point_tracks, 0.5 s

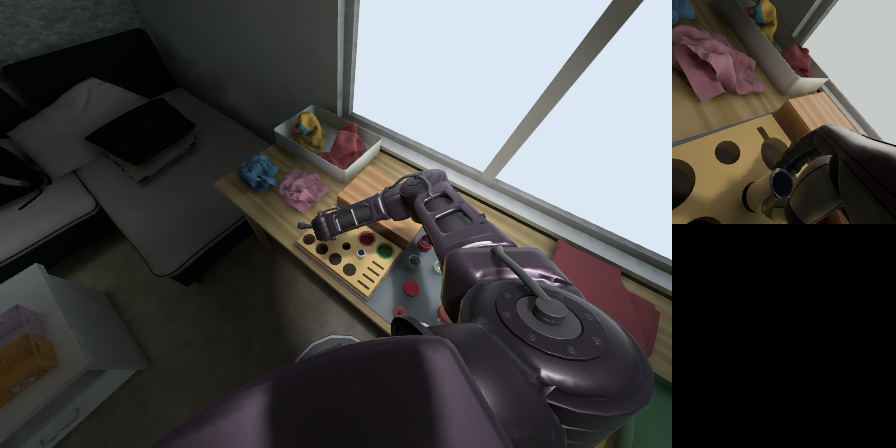R -9 21 788, -1 53 85, 33 -80 50, 22, tips 13 21 104, 20 55 106, 5 56 105, -9 36 47, -19 35 43. Base. Head -21 57. Camera 1510, 0 -54 -84
0: (332.4, 209.1, 0.686)
1: (330.3, 234.0, 0.777)
2: (334.4, 224.2, 0.799)
3: (0.013, 0.021, 0.104)
4: (0.020, 0.055, 0.106)
5: (0.005, 0.056, 0.105)
6: (-0.009, 0.036, 0.047)
7: (-0.019, 0.035, 0.043)
base: (0.000, 0.000, 0.000)
head: (-0.359, 1.001)

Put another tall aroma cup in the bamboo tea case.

0: (332.6, 211.5, 0.697)
1: (331.1, 234.0, 0.791)
2: (333.8, 227.7, 0.805)
3: (0.015, 0.036, 0.100)
4: (0.019, 0.047, 0.104)
5: (0.005, 0.050, 0.103)
6: (-0.009, 0.036, 0.046)
7: (-0.018, 0.035, 0.043)
head: (-0.357, 1.001)
